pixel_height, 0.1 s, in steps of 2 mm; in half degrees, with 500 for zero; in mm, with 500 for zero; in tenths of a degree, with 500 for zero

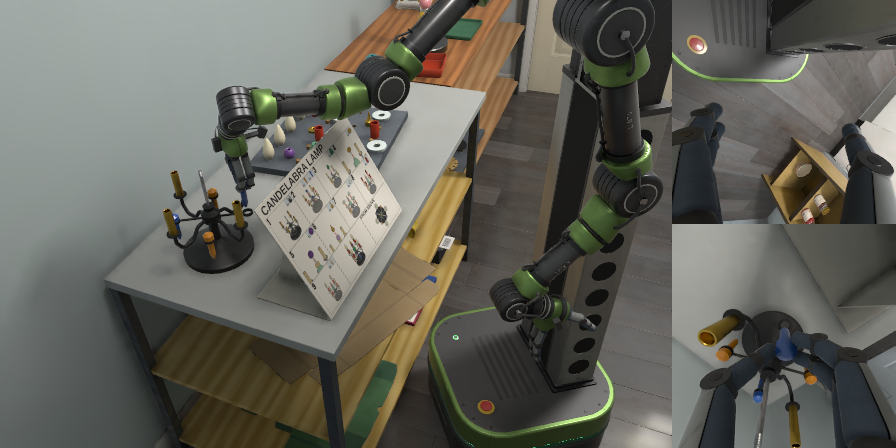R -289 830 1224, 1 100 -1, 51 -1 -86, 16, tips 0 -16 145, 12 17 146, -12 16 146. L 464 1199 1002, 39 92 7, 91 -39 16, 126, tips 0 75 145, 12 -74 147, -12 -74 147. Base. Camera 1810, -5 62 78, 100 7 0

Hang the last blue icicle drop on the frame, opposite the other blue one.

R241185484500499499485t500509497i500492497m500493497 L562339306500500500500 B500500500
